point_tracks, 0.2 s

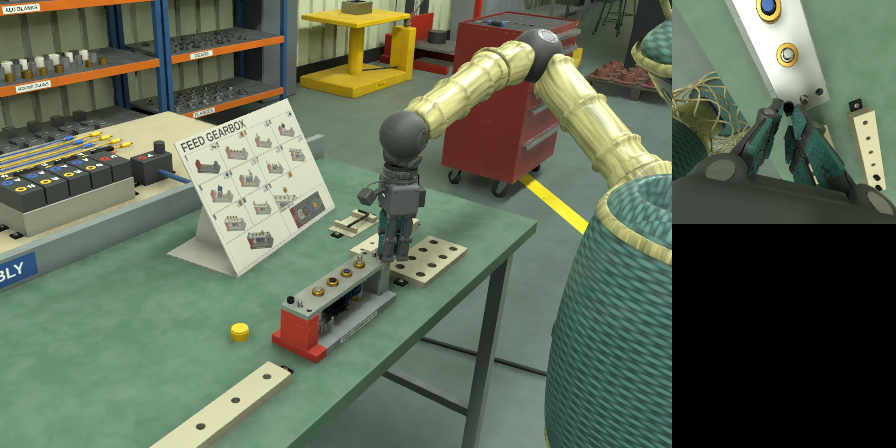R 110 50 1275, -4 90 43, -24 -43 87, 14. Base. Camera 1527, 4 -90 -44
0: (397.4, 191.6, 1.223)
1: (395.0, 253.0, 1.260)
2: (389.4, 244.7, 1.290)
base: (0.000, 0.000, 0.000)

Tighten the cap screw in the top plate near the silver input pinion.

0: (398.2, 193.4, 1.216)
1: (392.5, 253.2, 1.260)
2: (392.4, 248.3, 1.278)
